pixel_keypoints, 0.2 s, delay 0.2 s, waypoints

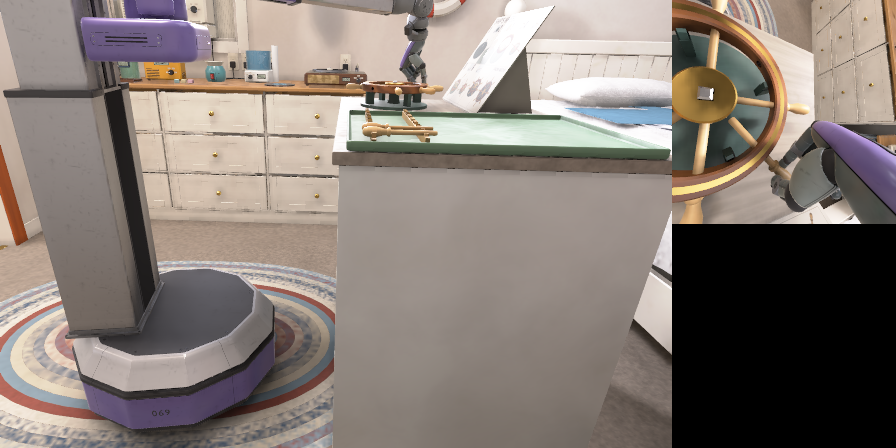R 274 -453 1349, 50 85 15, -58 20 79, 0, tips 15 36 121, 16 61 122, 7 32 70, -8 28 65, -17 30 58. Base. Camera 1020, 2 -92 -39

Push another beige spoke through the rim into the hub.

R565240499585288499581292499t502513495i502486496m500500500r500500498l501500502 B501500500
